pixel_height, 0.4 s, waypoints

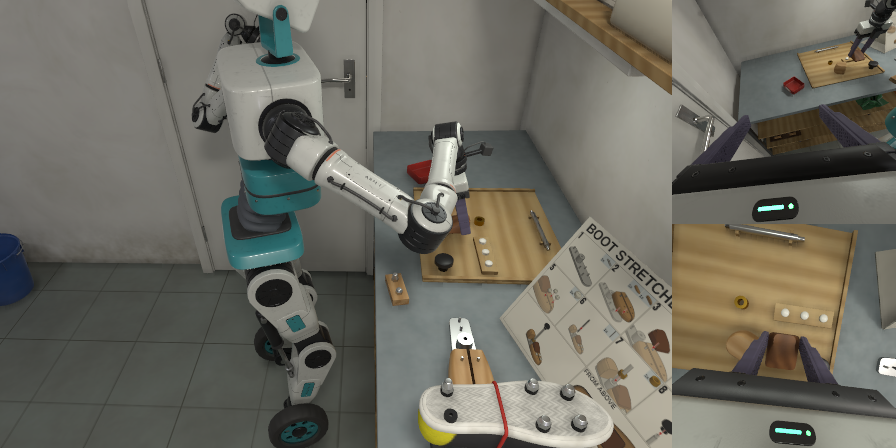R 308 752 987, 26 96 -2, -8 0 -100, 57. L -114 521 1485, 80 59 -11, -15 2 -99, 128. Base. Camera 843, -2 60 80, 100 4 0

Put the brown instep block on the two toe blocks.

R465203148500500501490 L305074321 B500500500
